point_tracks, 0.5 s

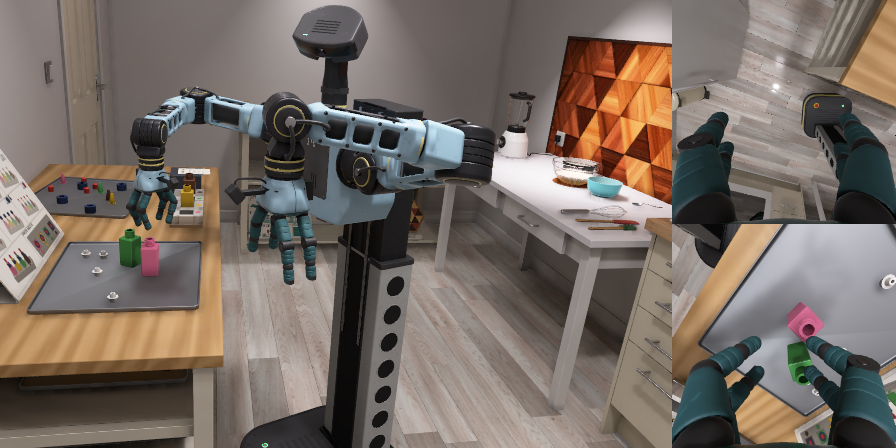R -459 -11 1453, -7 94 34, -57 24 -78, 45, tips 19 -31 131, 19 31 131, -19 31 131, -19 -31 131. L -87 53 910, -7 94 33, -52 -32 79, 112, tips 19 66 131, 19 -66 131, -19 -66 131, -19 66 131. Base. Camera 1482, 7 -94 -33
0: (150.7, 172.4, 1.412)
1: (163.0, 215.5, 1.479)
2: (141.6, 221.7, 1.427)
3: (0.019, -0.031, 0.131)
4: (0.019, 0.031, 0.131)
5: (-0.019, 0.031, 0.131)
6: (-0.019, -0.031, 0.131)
10: (282.7, 183.0, 0.870)
11: (262.2, 242.0, 0.962)
12: (299.3, 272.7, 0.858)
13: (0.019, 0.066, 0.131)
14: (0.019, -0.066, 0.131)
15: (-0.019, -0.066, 0.131)
16: (-0.019, 0.066, 0.131)
base: (0.000, 0.000, 0.000)

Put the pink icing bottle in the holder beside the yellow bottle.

0: (147.0, 181.2, 1.380)
1: (159.8, 225.1, 1.446)
2: (137.6, 231.6, 1.394)
5: (-0.019, 0.031, 0.132)
10: (282.9, 182.9, 0.870)
11: (262.2, 241.8, 0.962)
12: (299.3, 272.6, 0.858)
